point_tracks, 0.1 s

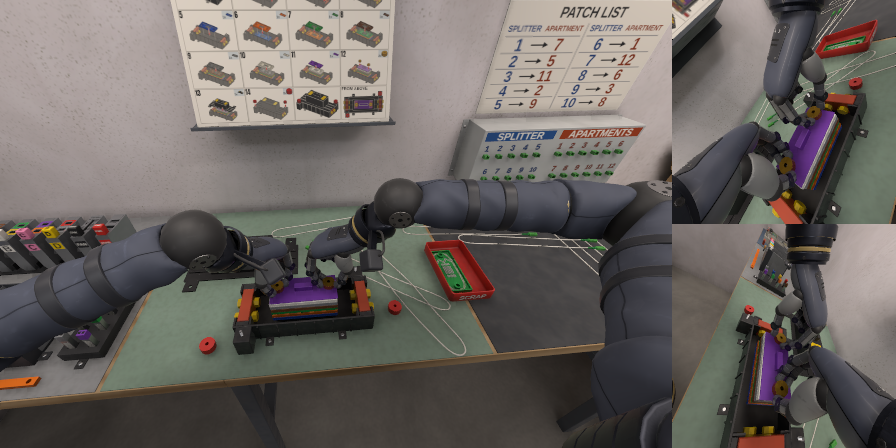R -12 112 534, 0 78 63, -96 -18 23, 16, tips 15 33 124, 24 64 125, 7 64 125, -10 40 61, -21 40 55. L -115 119 525, -1 78 62, -45 55 -70, 16, tips 16 -32 124, 24 -63 125, 6 -63 124, -10 -40 61, -21 -40 55. Base. Head -20 39. Camera 518, 0 -78 -62
0: (327.8, 233.8, 0.459)
1: (337.9, 282.2, 0.530)
2: (320.3, 278.0, 0.538)
3: (0.015, 0.033, 0.124)
4: (0.024, 0.064, 0.125)
5: (0.007, 0.064, 0.125)
6: (-0.010, 0.040, 0.061)
7: (-0.021, 0.040, 0.055)
10: (266.1, 237.9, 0.451)
11: (269.7, 291.4, 0.513)
12: (280.9, 278.3, 0.538)
13: (0.016, -0.032, 0.124)
14: (0.024, -0.063, 0.125)
15: (0.006, -0.063, 0.124)
16: (-0.010, -0.040, 0.061)
17: (-0.021, -0.040, 0.055)
base: (0.000, 0.000, 0.000)
head: (-0.357, 0.675)

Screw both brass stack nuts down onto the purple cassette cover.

0: (327.2, 233.4, 0.458)
1: (332.9, 282.5, 0.528)
2: (324.4, 277.4, 0.538)
3: (0.017, 0.047, 0.118)
4: (0.023, 0.056, 0.122)
5: (0.006, 0.054, 0.121)
6: (-0.010, 0.041, 0.058)
7: (-0.021, 0.040, 0.053)
10: (265.8, 237.1, 0.451)
11: (271.0, 287.0, 0.520)
12: (280.2, 281.1, 0.531)
13: (0.017, -0.048, 0.118)
14: (0.023, -0.054, 0.122)
15: (0.006, -0.055, 0.122)
16: (-0.010, -0.040, 0.059)
17: (-0.021, -0.041, 0.053)
